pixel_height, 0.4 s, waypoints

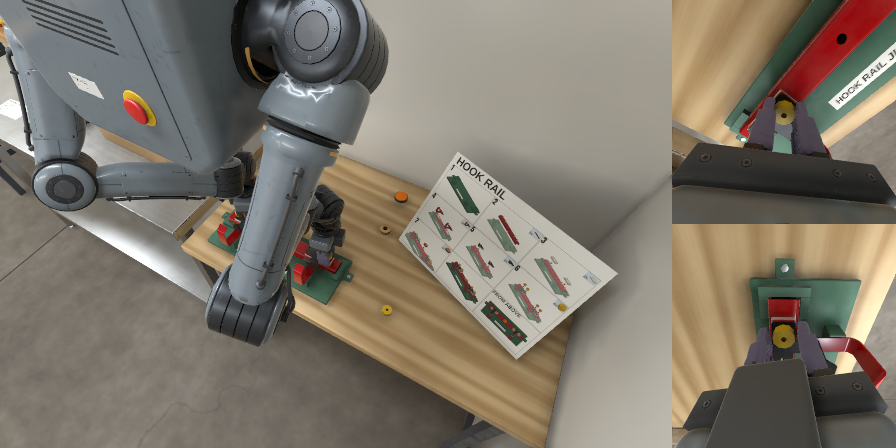R -30 850 517, 0 100 0, -31 0 -95, 34. L -237 850 637, 0 100 0, -1 0 -100, 23. Base. Camera 917, -1 81 59, 100 1 0

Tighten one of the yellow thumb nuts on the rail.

R326254067500402501500 L253218067500577500477
